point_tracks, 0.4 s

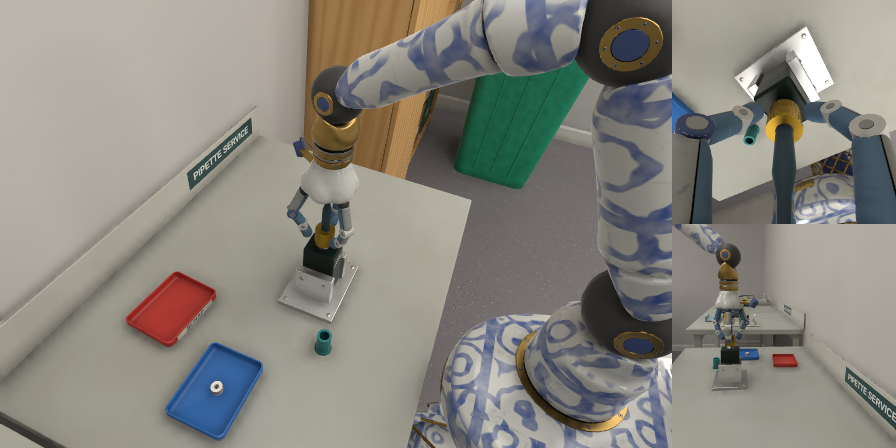R -19 10 740, -9 72 69, 99 0 13, 43, tips 0 -30 147, 25 15 147, -26 15 147. Base. Camera 1433, 9 -72 -69
0: (329.8, 173.2, 0.658)
1: (306.0, 228.8, 0.736)
2: (342.2, 228.7, 0.744)
3: (0.000, -0.030, 0.147)
4: (0.025, 0.015, 0.147)
5: (-0.026, 0.015, 0.147)
base: (0.000, 0.000, 0.000)

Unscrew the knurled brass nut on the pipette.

0: (330.1, 173.6, 0.659)
1: (313.0, 222.9, 0.750)
2: (336.4, 235.8, 0.732)
3: (0.000, -0.024, 0.146)
4: (0.019, 0.011, 0.147)
5: (-0.020, 0.012, 0.146)
